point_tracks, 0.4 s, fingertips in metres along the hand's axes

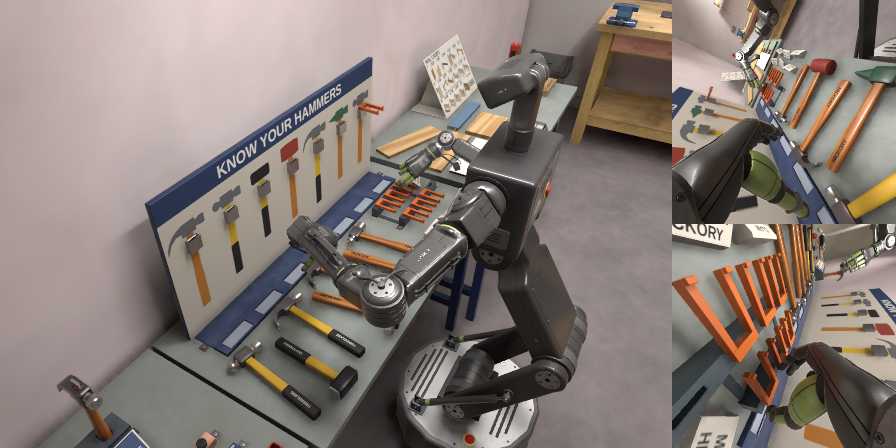R 261 -170 1990, -54 38 75, -53 54 -65, 54, tips 15 12 124, 24 82 126, 6 81 125, -10 40 66, -21 39 60. L -47 94 1460, -24 59 77, -67 47 -57, 96, tips 15 12 123, 21 -106 124, 4 -106 125, -13 -107 122, -28 -104 102. Base. Camera 1186, -2 -78 -62
0: (423.1, 164.8, 1.900)
1: (406.5, 174.5, 2.015)
2: (398.0, 183.7, 1.966)
3 thumb: (0.015, 0.012, 0.124)
4 index: (0.024, 0.082, 0.126)
5 middle: (0.006, 0.081, 0.125)
6 ring: (-0.010, 0.040, 0.066)
7 little: (-0.021, 0.039, 0.060)
10: (328.1, 231.7, 1.367)
11: (304.0, 266.8, 1.426)
12: (332.1, 246.0, 1.493)
13 thumb: (0.015, 0.012, 0.123)
14 index: (0.021, -0.106, 0.124)
15 middle: (0.004, -0.106, 0.125)
16 ring: (-0.013, -0.107, 0.122)
17 little: (-0.028, -0.104, 0.102)
base: (0.000, 0.000, 0.000)

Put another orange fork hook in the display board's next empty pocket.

0: (423.2, 166.1, 1.903)
1: (406.7, 175.8, 2.017)
2: (398.2, 185.0, 1.969)
7 little: (-0.021, 0.039, 0.059)
10: (328.3, 231.7, 1.367)
11: (304.1, 266.8, 1.426)
12: (332.2, 246.0, 1.493)
